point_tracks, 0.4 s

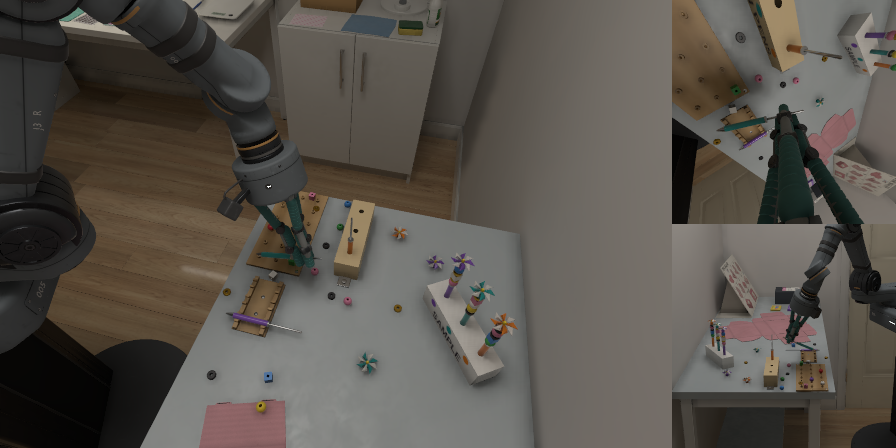R -53 58 661, 27 81 52, 96 -27 -7, 7. Base. Camera 647, 1 -64 -77
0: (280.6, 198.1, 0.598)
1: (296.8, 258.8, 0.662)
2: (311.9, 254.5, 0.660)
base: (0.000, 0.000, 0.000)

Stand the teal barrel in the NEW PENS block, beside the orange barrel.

0: (277.0, 169.9, 0.641)
1: (313.6, 231.2, 0.654)
2: (322.7, 225.2, 0.647)
